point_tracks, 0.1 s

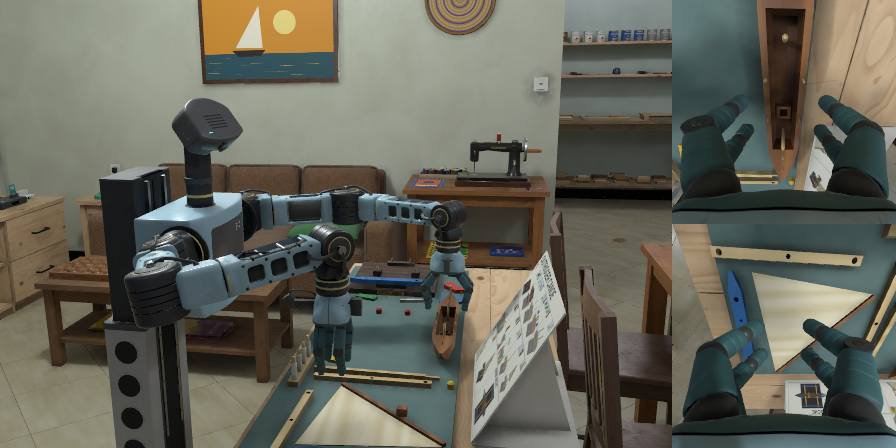R -3 250 1277, 3 97 24, 19 -24 95, 39, tips 19 -28 131, 19 27 131, -19 28 131, -19 -27 131. L 274 194 1721, 2 97 23, 98 3 -20, 71, tips 19 44 131, 19 -44 131, -19 -44 131, -19 44 131. Base. Camera 687, -2 -97 -23
0: (331.6, 297.8, 1.248)
1: (330.3, 366.7, 1.249)
2: (336.4, 353.0, 1.305)
3: (0.019, -0.028, 0.131)
4: (0.019, 0.027, 0.131)
5: (-0.019, 0.028, 0.131)
6: (-0.019, -0.027, 0.131)
10: (446.8, 254.6, 1.693)
11: (464.7, 302.4, 1.711)
12: (427.2, 300.5, 1.730)
13: (0.019, 0.044, 0.131)
14: (0.019, -0.044, 0.131)
15: (-0.019, -0.044, 0.131)
16: (-0.019, 0.044, 0.131)
base: (0.000, 0.000, 0.000)

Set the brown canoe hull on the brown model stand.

0: (324.2, 307.9, 1.185)
1: (322.7, 380.6, 1.184)
2: (329.1, 365.7, 1.241)
3: (0.019, -0.027, 0.131)
4: (0.019, 0.028, 0.131)
6: (-0.019, -0.028, 0.131)
10: (446.8, 254.8, 1.693)
11: (464.8, 302.5, 1.712)
12: (427.2, 300.6, 1.730)
